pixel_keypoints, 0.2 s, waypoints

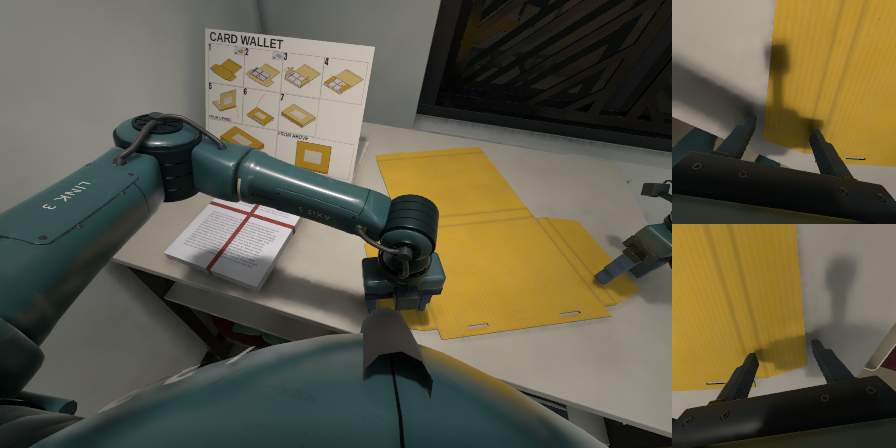R 529 91 532, -8 66 75, 97 -11 20, 74. L 103 138 495, 8 64 76, 100 -9 -3, 74. Base. Head 9 49. Camera 486, 0 -65 -76

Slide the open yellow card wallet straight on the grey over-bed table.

R843514508761580507799569507 L564565508 B500500500
